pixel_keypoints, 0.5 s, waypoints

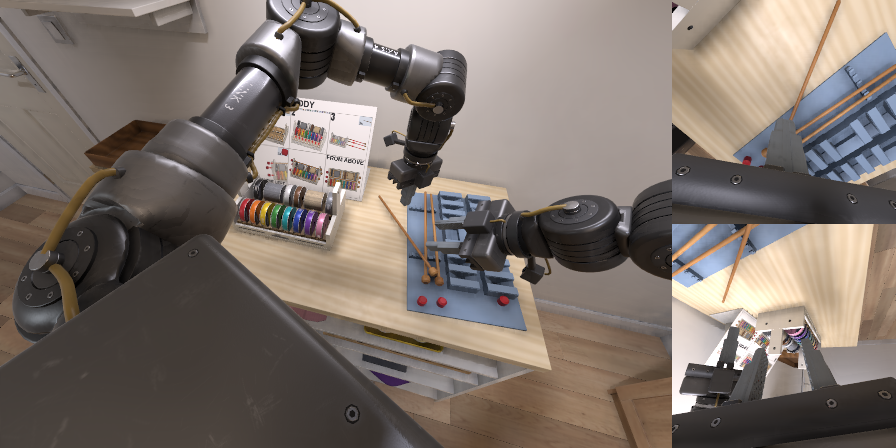R 200 22 493, -51 5 86, -49 80 -34, 40. L 179 -62 648, 0 64 77, 91 -33 27, 0. Base. Head 40 50. Camera 627, 0 -64 -77

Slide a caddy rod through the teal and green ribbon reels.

R667514499 L579412534574465531562471524 B500500500 E500500
